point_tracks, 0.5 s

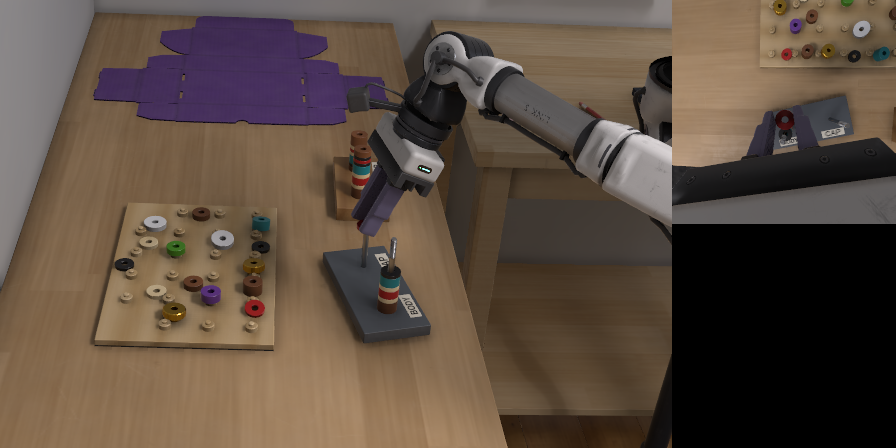R 38 -7 1380, -47 80 37, -26 -52 81, 25. Base. Camera 866, 6 -85 -52
0: (413.8, 136.1, 1.335)
1: (371.0, 226.8, 1.362)
2: (360.6, 207.8, 1.398)
base: (0.000, 0.000, 0.000)

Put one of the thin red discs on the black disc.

0: (426.0, 140.6, 1.330)
1: (383.7, 231.2, 1.358)
2: (373.2, 214.7, 1.389)
